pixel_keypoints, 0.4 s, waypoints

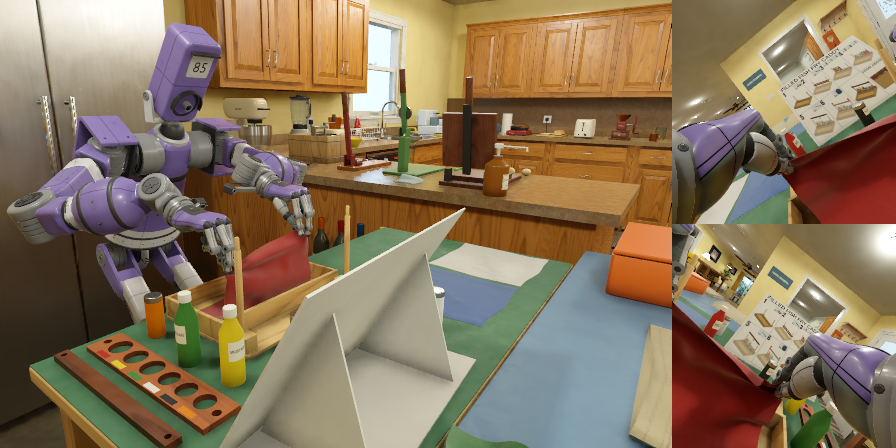R -203 78 844, 40 92 -7, 68 -35 -64, 0, tips 14 40 126, 25 49 125, 6 49 127, -10 43 56. L -74 17 999, 39 92 -7, -69 34 64, 0, tips 15 -40 126, 25 -48 125, 8 -49 127, -10 -43 56. Base. Camera 424, 1 -97 -26

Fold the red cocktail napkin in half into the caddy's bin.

R376486492396575491403571491t502518494i497492497m500492496r500499501 L452447494469522494475518494t501484494i497507497m498508495r500501500 B500500500
